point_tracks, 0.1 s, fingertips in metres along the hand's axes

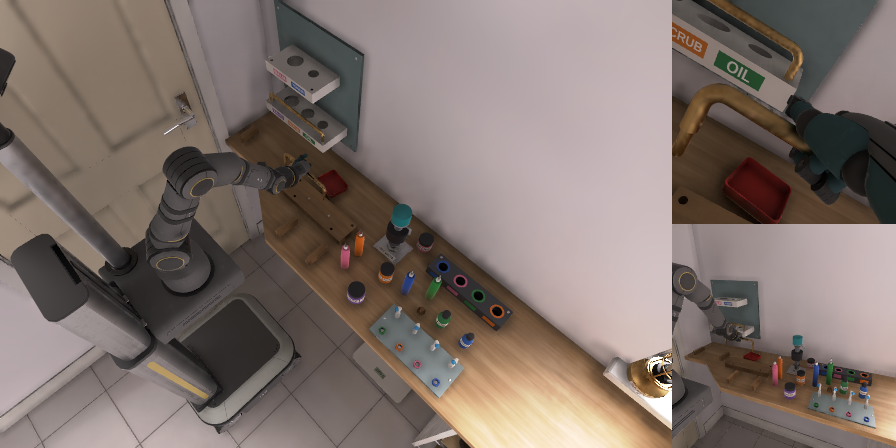R -112 -163 1343, -3 18 98, 78 -61 14, 0, tips 46 84 65, 19 38 47, 4 38 45. Base. Camera 1223, 1 -52 -86
0: (298.9, 161.7, 1.225)
1: (298.5, 175.4, 1.341)
2: (303.3, 171.7, 1.344)
3 thumb: (0.046, 0.084, 0.065)
4 index: (0.019, 0.038, 0.047)
5 middle: (0.004, 0.038, 0.045)
base: (0.000, 0.000, 0.000)

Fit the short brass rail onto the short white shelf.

0: (292.6, 139.1, 1.193)
1: (293.2, 156.0, 1.310)
2: (298.2, 152.2, 1.312)
4 index: (0.019, 0.040, 0.046)
5 middle: (0.004, 0.041, 0.044)
